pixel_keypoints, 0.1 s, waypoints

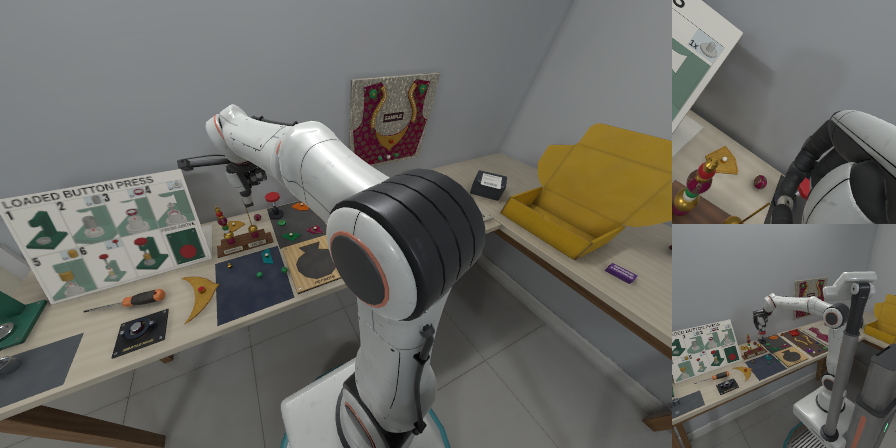R -279 -74 707, -2 72 69, -40 -64 66, 2, tips 24 50 155, 26 82 157, 9 64 89, -14 61 79, -31 59 72. Base. Camera 595, 0 -75 -66

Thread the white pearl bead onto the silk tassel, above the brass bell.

R398421515410472518409470509t501506498i501495498m500500500r500500500l501500500 B500499500
